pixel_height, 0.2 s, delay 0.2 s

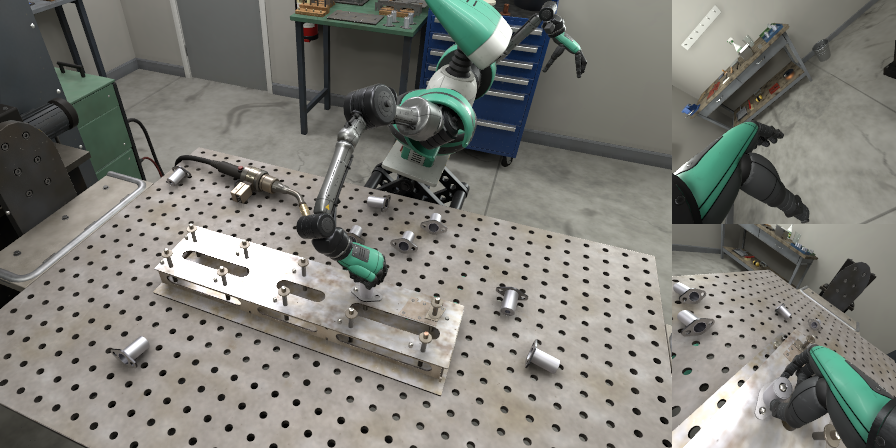R 73 803 757, 4 98 18, 99 -1 -17, 19, tips 15 24 124, 15 71 125, 7 45 63, -11 43 55, -22 42 50. L 830 689 1688, 0 100 0, -92 0 39, 96, tips 15 12 123, 21 -106 124, 4 -106 125, -13 -107 122, -28 -104 102. Base. Camera 916, 0 64 77, 100 0 0

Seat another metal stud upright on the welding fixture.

R367267148500500500512t500491500i500508500m500498508r500498506l500498506 L561071226
